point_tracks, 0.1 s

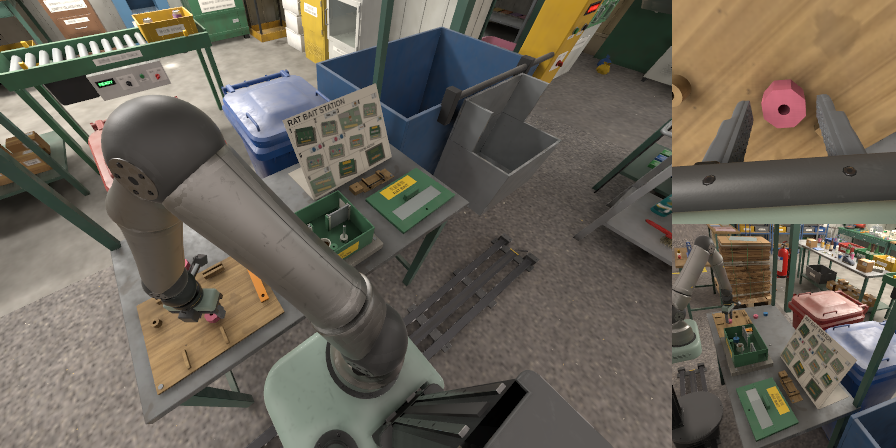R -340 242 682, 0 59 80, 100 1 0, 53. Base. Camera 722, 0 -59 -80
0: (188.6, 296.5, 0.586)
1: (195.7, 312.4, 0.682)
2: (222.6, 312.6, 0.682)
base: (0.000, 0.000, 0.000)

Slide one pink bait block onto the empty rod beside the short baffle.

0: (190.7, 297.8, 0.594)
1: (197.3, 313.3, 0.690)
2: (224.0, 313.5, 0.690)
